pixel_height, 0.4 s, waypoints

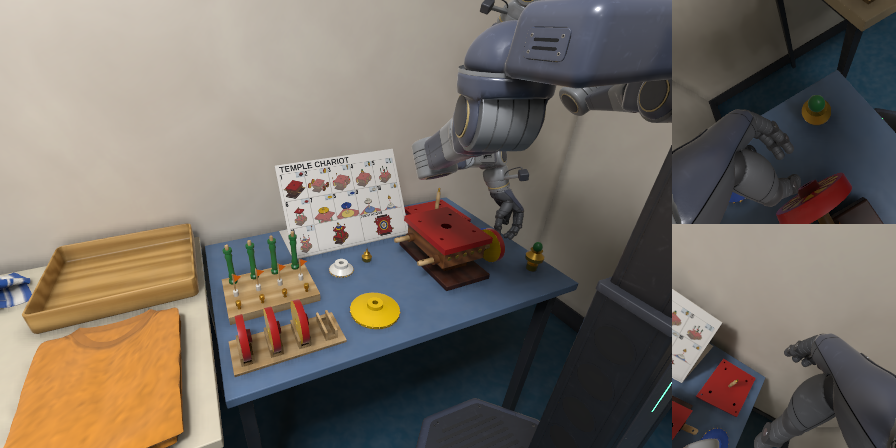R 403 149 1094, 0 100 0, -35 0 94, 96, tips 15 -12 123, 21 106 124, 4 106 125, -13 107 122, -28 104 102. L 498 572 934, -24 90 -36, -91 -34 -25, 26, tips 15 -26 125, 24 -67 125, 6 -67 125, -10 -40 66, -21 -39 60. Base. Camera 625, -1 49 87, 100 2 0

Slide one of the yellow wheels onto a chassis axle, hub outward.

R478075476 L496238042499501502501t500500500i500500500m500500500r500500500l500500500 B500500500
